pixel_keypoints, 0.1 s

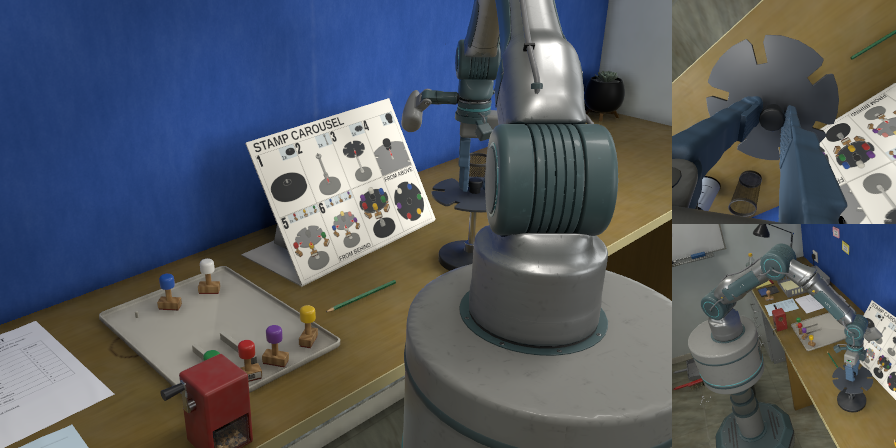R 265 -81 1513, 0 91 41, -99 -7 15, 28. Base. Camera 755, -1 -90 -43

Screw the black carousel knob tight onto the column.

R636351504636439502627434506 B500500500
